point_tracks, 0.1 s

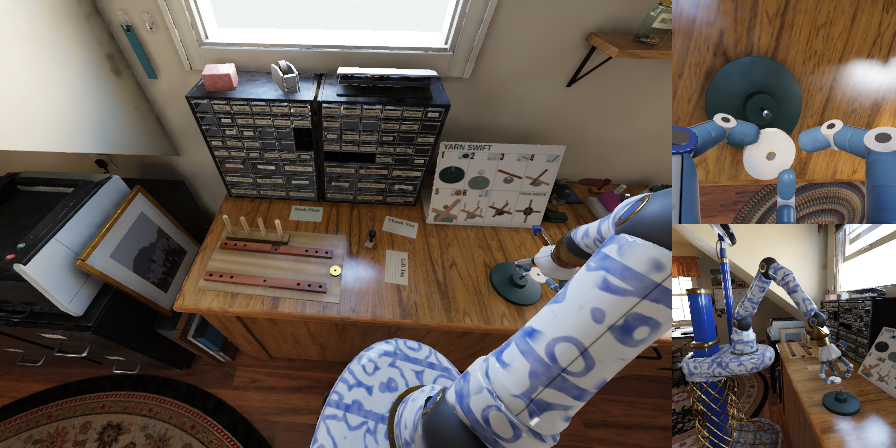R 587 137 749, 29 40 87, 92 12 -36, 42, tips 0 -32 133, 20 11 130, -26 18 133. Base. Camera 784, 0 -63 -78
0: (558.4, 259.3, 0.644)
1: (526.6, 268.8, 0.760)
2: (552.6, 272.8, 0.737)
3: (0.000, -0.032, 0.133)
4: (0.020, 0.011, 0.130)
5: (-0.026, 0.018, 0.133)
base: (0.000, 0.000, 0.000)

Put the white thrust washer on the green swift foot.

0: (554.8, 257.6, 0.655)
1: (526.9, 267.7, 0.768)
2: (546.2, 270.6, 0.751)
3: (0.000, -0.026, 0.131)
5: (-0.020, 0.008, 0.128)
